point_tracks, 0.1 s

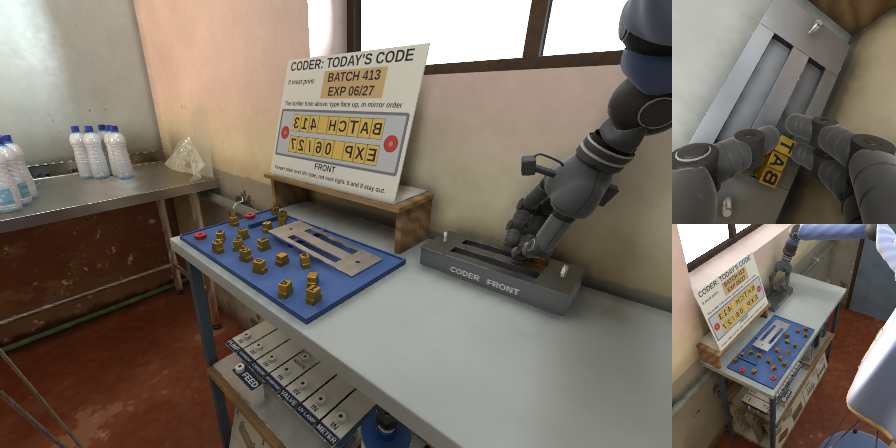R 322 37 585, -20 69 69, 35 -61 71, 7, tips 0 -15 175, 15 11 176, -15 17 178. Base. Camera 320, -2 -93 -36
0: (566.9, 192.0, 0.502)
1: (520.4, 249.2, 0.575)
2: (519.7, 239.1, 0.594)
3: (0.000, -0.015, 0.175)
4: (0.015, 0.011, 0.176)
5: (-0.015, 0.017, 0.178)
base: (0.000, 0.000, 0.000)

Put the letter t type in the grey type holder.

0: (567.0, 192.3, 0.502)
1: (520.5, 248.2, 0.578)
2: (520.0, 240.7, 0.592)
3: (0.000, -0.012, 0.174)
4: (0.015, 0.011, 0.175)
5: (-0.015, 0.010, 0.175)
